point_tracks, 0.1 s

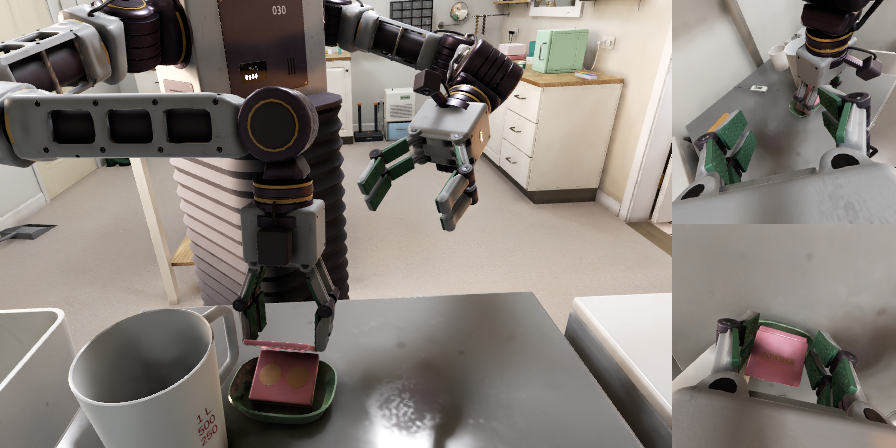R -55 120 500, 1 96 27, 99 4 -16, 71. L 80 -27 491, -53 75 -40, -78 -24 58, 90. Camera 393, -5 -89 -44
0: (283.8, 226.7, 0.468)
1: (250.8, 322.5, 0.508)
2: (325.9, 328.3, 0.493)
10: (449.4, 130.3, 0.538)
11: (365.8, 190.4, 0.523)
12: (449.6, 210.4, 0.459)

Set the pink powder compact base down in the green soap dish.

0: (287.3, 228.8, 0.482)
1: (255.8, 326.4, 0.510)
2: (322.7, 331.6, 0.497)
